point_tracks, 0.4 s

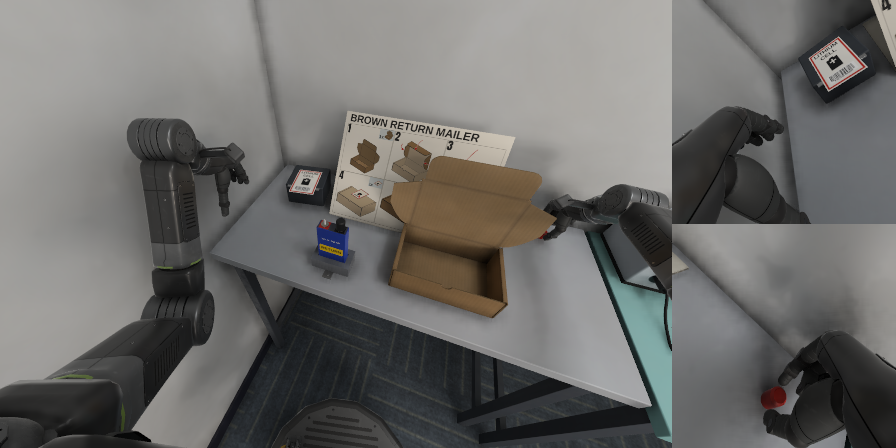R 591 18 716, 0 68 73, 18 -72 67, 17, tips 15 24 124, 15 68 126, 7 43 74, -10 40 66, -21 39 60. L -244 -71 611, 0 69 73, -11 72 -68, 96, tips 15 12 123, 21 -106 124, 4 -106 125, -13 -107 122, -28 -104 102. Base. Camera 562, 0 -68 -73
0: (572.6, 197.1, 0.629)
1: (546.0, 234.1, 0.704)
2: (541.2, 224.5, 0.729)
3: (0.015, 0.024, 0.124)
4: (0.015, 0.068, 0.126)
5: (0.007, 0.043, 0.074)
6: (-0.010, 0.040, 0.066)
7: (-0.021, 0.039, 0.060)
10: (217.1, 148.9, 0.524)
11: (224.2, 210.0, 0.572)
12: (242.8, 179.0, 0.651)
13: (0.015, 0.012, 0.123)
14: (0.021, -0.106, 0.124)
15: (0.004, -0.106, 0.125)
16: (-0.013, -0.107, 0.122)
17: (-0.028, -0.104, 0.102)
base: (0.000, 0.000, 0.000)

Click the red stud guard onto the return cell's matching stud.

0: (571.1, 199.0, 0.633)
1: (544.1, 234.2, 0.711)
2: (540.7, 227.4, 0.729)
3: (0.015, 0.030, 0.124)
4: (0.016, 0.059, 0.126)
5: (0.006, 0.044, 0.074)
6: (-0.010, 0.040, 0.065)
7: (-0.021, 0.039, 0.059)
10: (217.2, 148.9, 0.524)
11: (224.3, 210.0, 0.572)
12: (242.8, 179.0, 0.651)
